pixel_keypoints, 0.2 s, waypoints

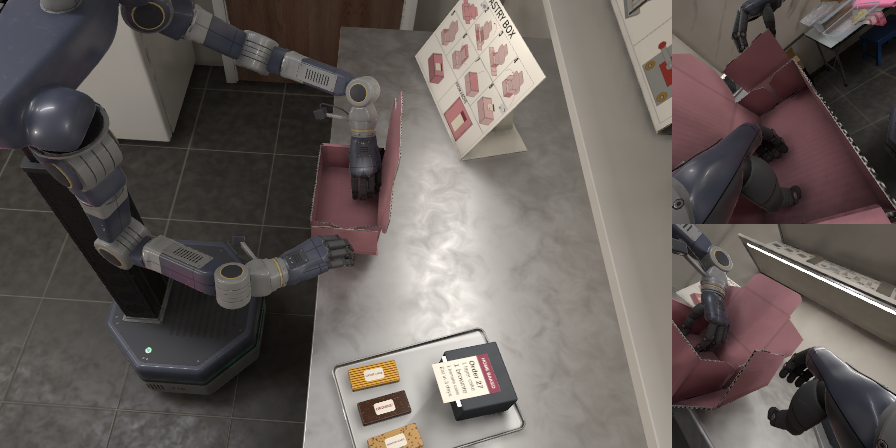R -4 71 1187, 58 18 80, 69 -63 -36, 45, tips 15 17 124, 21 77 125, 4 78 125, -12 77 121, -27 80 109. L 51 -99 1405, -2 55 83, -6 -83 55, 50, tips 15 -14 124, 21 -80 125, 4 -78 125, -12 -80 121, -28 -82 109. Base. Camera 1130, 2 -55 -83

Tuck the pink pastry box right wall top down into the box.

R461528536488556531510530524t500499500i500500501m500501500r500500500l500500500 L522398507518428506520458510t500499500i499498501m500503501r500500500l500501500 B501500500
